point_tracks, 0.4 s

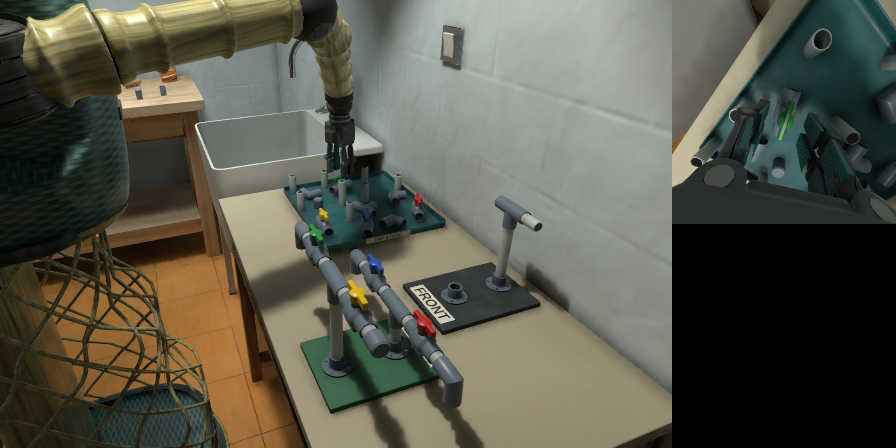R 13 -175 1492, 2 88 48, 71 33 -62, 47. Base. Camera 653, -2 -88 -48
0: (338.8, 129.6, 1.434)
1: (331.7, 164.2, 1.513)
2: (347.1, 169.7, 1.471)
base: (0.000, 0.000, 0.000)

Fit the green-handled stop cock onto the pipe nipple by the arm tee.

0: (339.2, 140.9, 1.449)
1: (332.4, 174.8, 1.527)
2: (347.7, 180.3, 1.486)
